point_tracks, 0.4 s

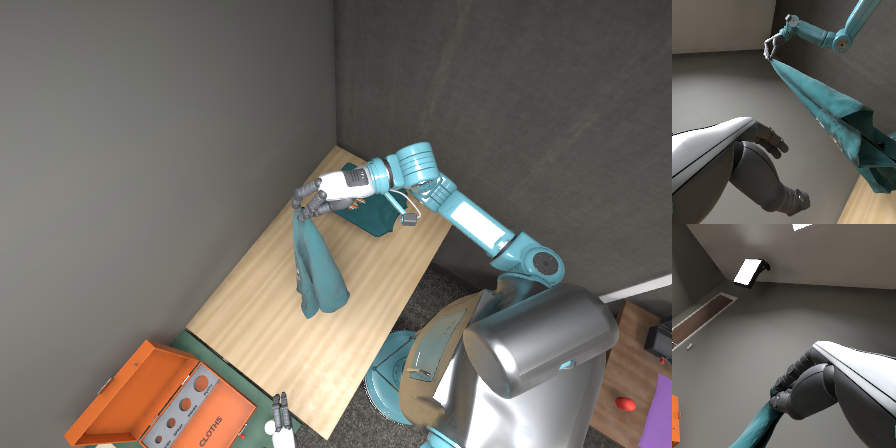R -59 -19 614, -72 45 53, -65 -16 -74, 0, tips 13 35 125, 21 48 125, 2 52 125. L -137 492 894, -17 -45 88, 15 87 47, 62, tips 15 -9 125, 21 -85 126, 4 -86 125. Base. Camera 1385, -2 -42 -91
0: (351.2, 178.6, 0.551)
1: (306.8, 213.5, 0.622)
2: (299.0, 211.5, 0.607)
3: (0.013, 0.035, 0.125)
4: (0.021, 0.048, 0.125)
5: (0.002, 0.052, 0.125)
10: (285.7, 453.1, 0.789)
11: (287.3, 414.9, 0.913)
12: (280.5, 396.5, 0.875)
13: (0.015, -0.009, 0.125)
14: (0.021, -0.085, 0.126)
15: (0.004, -0.086, 0.125)
base: (0.000, 0.000, 0.000)

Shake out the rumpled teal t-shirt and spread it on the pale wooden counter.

0: (356.4, 154.9, 0.486)
1: (300.5, 194.3, 0.549)
2: (292.3, 190.8, 0.533)
3: (0.021, 0.079, 0.100)
4: (0.018, 0.021, 0.109)
5: (0.005, 0.037, 0.117)
10: (284.5, 456.3, 0.780)
11: (286.0, 416.0, 0.904)
12: (279.0, 398.4, 0.863)
15: (0.004, -0.085, 0.125)
